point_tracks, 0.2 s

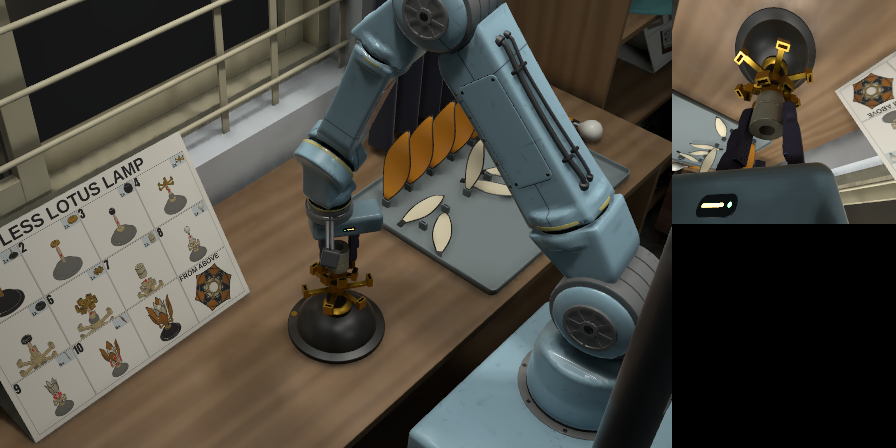R -12 48 1383, -2 74 67, -97 14 -19, 32. Base. Camera 1139, 2 -74 -67
0: (328.6, 194.8, 1.302)
1: (343.7, 252.3, 1.388)
2: (310.5, 257.3, 1.378)
base: (0.000, 0.000, 0.000)

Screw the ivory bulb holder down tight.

0: (329.0, 191.8, 1.309)
1: (333.9, 252.7, 1.388)
2: (321.2, 250.4, 1.391)
